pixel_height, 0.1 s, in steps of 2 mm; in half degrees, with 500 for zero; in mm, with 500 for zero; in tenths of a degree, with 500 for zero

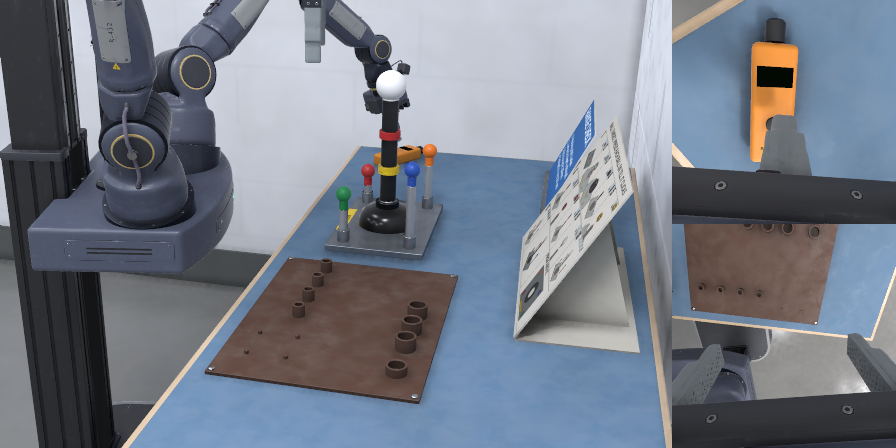R -27 253 1297, 0 100 0, -4 0 -100, 110. L 149 655 2204, 27 96 1, 63 -17 -76, 0. Base. Camera 1482, 0 37 93, 100 -1 0

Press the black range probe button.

R315044614 L395140408 B500500500
